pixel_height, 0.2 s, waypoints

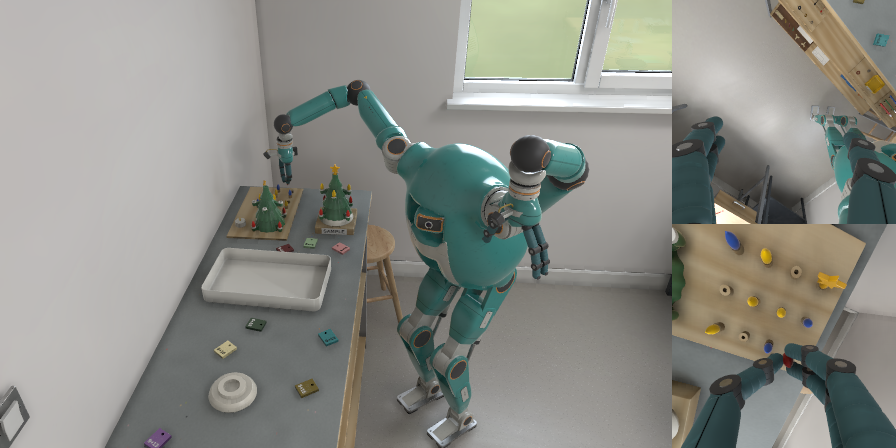R -219 1100 2013, -1 100 3, -30 -4 95, 1, tips 0 -9 146, 12 9 147, -12 10 147. L 359 746 1014, 0 100 0, -55 0 84, 126, tips 0 75 145, 12 -74 147, -12 -74 147. Base. Camera 1180, -1 55 84, 100 3 0

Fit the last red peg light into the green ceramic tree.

R278181090500532500499t500505498i500497499m500496499 L512252434500500500500 B500500500
